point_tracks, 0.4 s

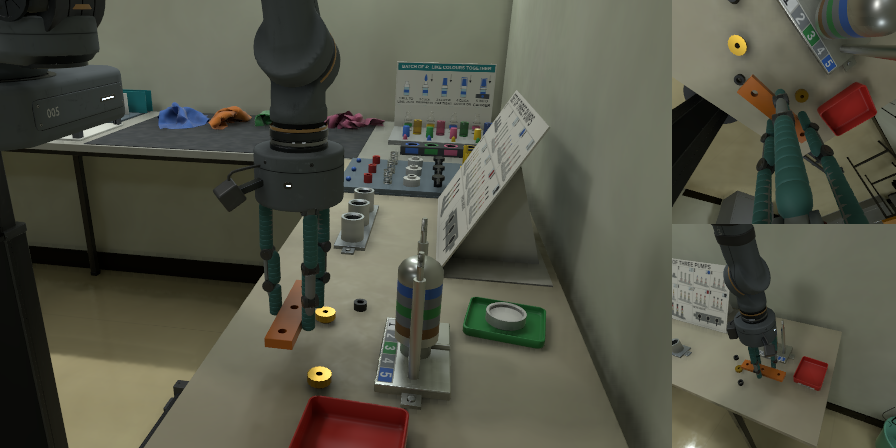R -43 100 693, -1 94 35, 98 7 -16, 47. Base. Camera 429, 1 -93 -36
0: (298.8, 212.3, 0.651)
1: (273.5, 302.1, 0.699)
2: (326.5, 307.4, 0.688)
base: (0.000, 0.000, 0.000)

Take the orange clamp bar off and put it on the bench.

0: (268.4, 274.2, 0.612)
1: (245.4, 364.8, 0.660)
2: (297.4, 371.2, 0.650)
